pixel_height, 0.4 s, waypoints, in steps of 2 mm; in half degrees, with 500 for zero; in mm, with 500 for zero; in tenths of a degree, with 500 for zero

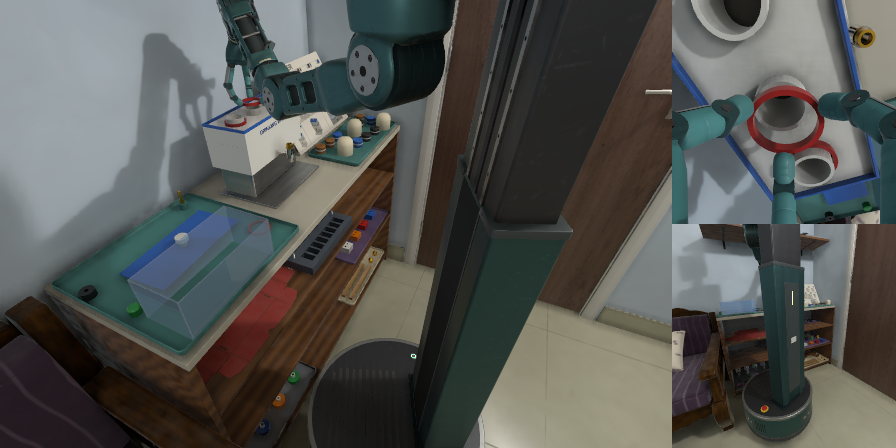R -251 315 1013, 0 100 -1, 23 -1 -97, 54, tips 0 -35 152, 32 19 152, -30 17 152. Base. Camera 1362, -1 61 79, 100 2 0

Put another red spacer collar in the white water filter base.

R251098521501502500485t500506498i493496499m508497498 B500500500
